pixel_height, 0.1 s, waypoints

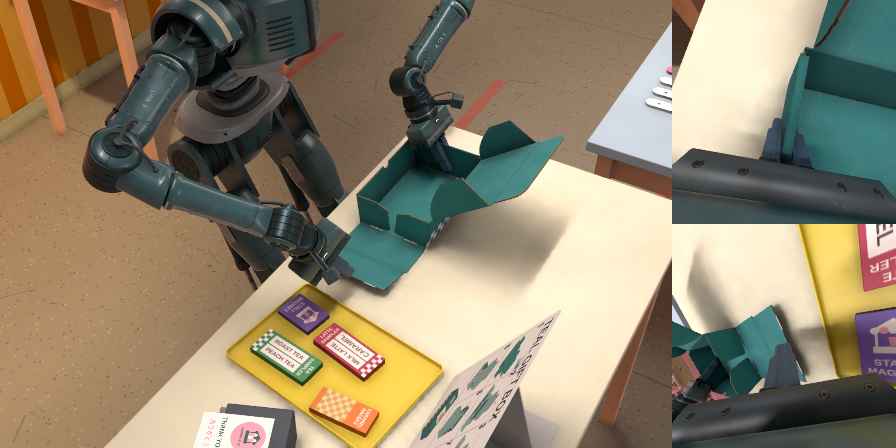R -16 1120 1095, 48 81 32, -60 58 -56, 0. L 210 1148 1440, 43 86 -27, -54 1 -84, 9. Base. Camera 1179, -2 68 74, 100 3 0

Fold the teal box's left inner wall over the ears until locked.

R345268058500501501500 L446168015500500500498 B500500500
